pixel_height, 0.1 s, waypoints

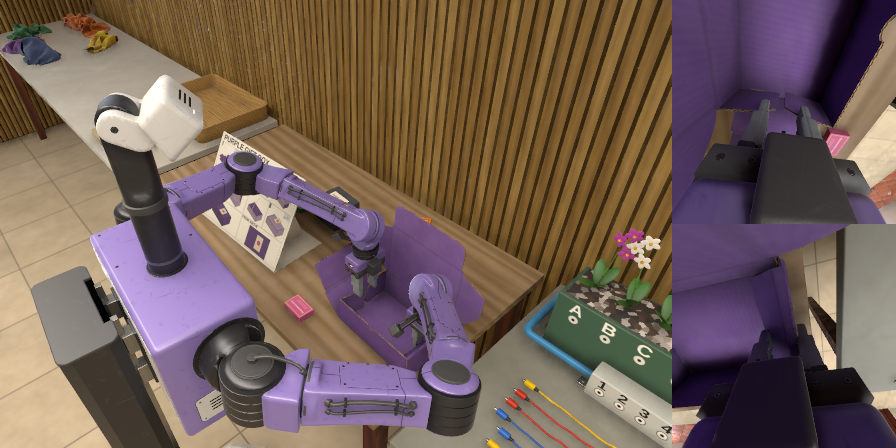R 186 996 746, 4 100 7, 62 3 -78, 37. L 47 958 917, 0 100 0, -77 1 -63, 41. Base. Camera 1043, -2 63 78, 100 3 0

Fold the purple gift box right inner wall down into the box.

R429351031523500465496 L364286077499500501501 B500500500
